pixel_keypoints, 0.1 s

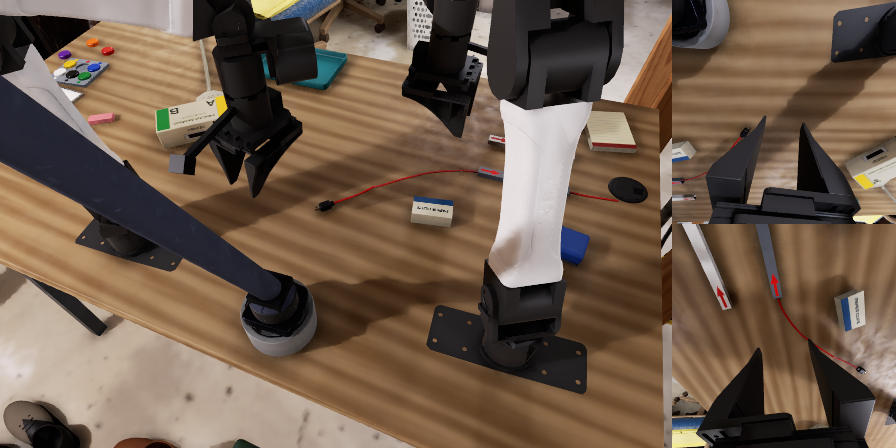R 208 -171 714, 3 66 75, -40 70 -59, 60. L -139 -60 651, 4 63 78, -79 -45 41, 45. Camera 570, -6 -62 -78

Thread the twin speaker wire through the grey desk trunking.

R638228490627317489617355492 L388341500393426499421451502
